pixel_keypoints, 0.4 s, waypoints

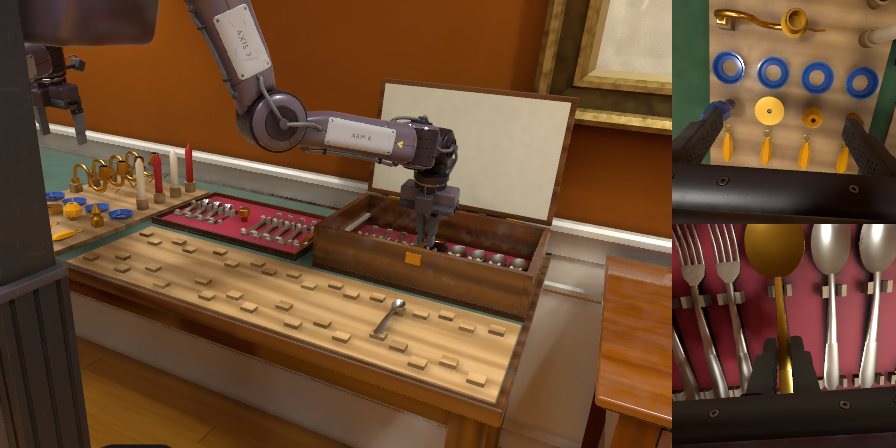R 189 32 1140, 0 89 46, 89 21 -40, 11. L -641 -211 1276, -3 87 49, 90 24 -36, 110. Base. Camera 495, 5 -93 -36

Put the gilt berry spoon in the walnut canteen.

R591470512581544510592548512 L217289500248372500209357500 B500500500
